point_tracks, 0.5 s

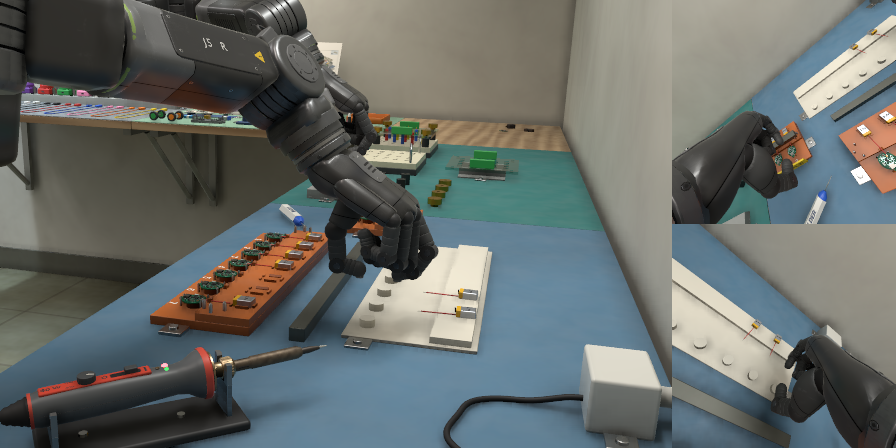R 42 60 744, -3 97 25, 97 9 -22, 14, tips 17 27 107, 17 67 108, 6 43 74, -10 40 66, -21 39 59. L 4 -98 1095, -3 97 25, -97 -9 22, 13, tips 18 -27 107, 17 -67 108, 7 -44 74, -10 -40 66, -21 -39 60. Base. Camera 1066, 3 -97 -25
0: (382.4, 165.1, 0.714)
1: (360.3, 280.4, 0.748)
2: (393.0, 283.9, 0.741)
3: (0.017, 0.027, 0.107)
4: (0.017, 0.067, 0.108)
5: (0.006, 0.043, 0.074)
6: (-0.010, 0.040, 0.066)
7: (-0.021, 0.039, 0.059)
10: (340.1, 75.3, 1.065)
11: (326.5, 156.7, 1.098)
12: (348.3, 158.2, 1.091)
13: (0.018, -0.027, 0.107)
14: (0.017, -0.067, 0.108)
15: (0.007, -0.044, 0.074)
16: (-0.010, -0.040, 0.066)
17: (-0.021, -0.039, 0.060)
base: (0.000, 0.000, 0.000)

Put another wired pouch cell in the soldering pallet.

0: (475.0, 190.9, 0.724)
1: (449.4, 304.0, 0.757)
2: (482.6, 307.4, 0.750)
7: (-0.022, 0.039, 0.059)
10: (340.0, 75.1, 1.065)
11: (326.6, 156.5, 1.098)
12: (348.1, 158.0, 1.091)
13: (0.018, -0.028, 0.107)
14: (0.018, -0.067, 0.108)
15: (0.007, -0.044, 0.073)
17: (-0.021, -0.039, 0.059)
